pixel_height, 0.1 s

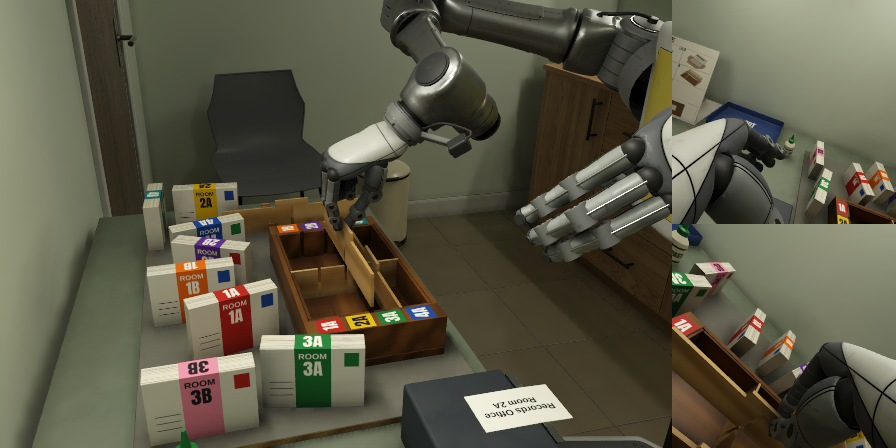R 11 354 779, -15 97 17, -96 -11 -26, 0, tips 18 45 133, 18 58 135, 7 48 68, -11 46 60. L 204 194 480, -46 67 58, 72 -10 68, 104, tips 9 10 133, 25 -112 135, 6 -113 135, -11 -113 131. Base. Camera 484, 0 42 91, 100 0 0

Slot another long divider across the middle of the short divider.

R343223126t503527487i506472485m500500500r500499500 L574195290t500500500i500500500m500500500 B500500500
